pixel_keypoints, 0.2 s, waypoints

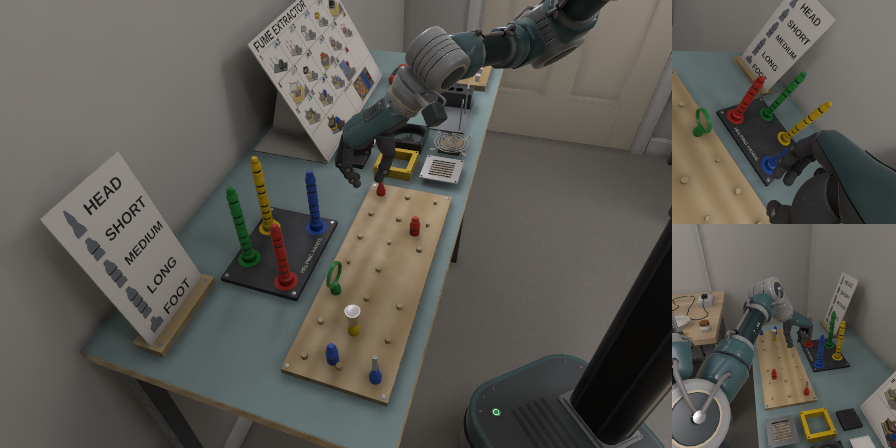R 53 -81 832, 6 71 70, -100 6 2, 22, tips 15 28 124, 24 65 126, 7 65 125, -10 41 66, -22 40 59. Base. Camera 1487, -7 -72 -69

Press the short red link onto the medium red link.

R583370520592454517565456518t500499500i500500500m500500500r500499501l500499501 B500500500
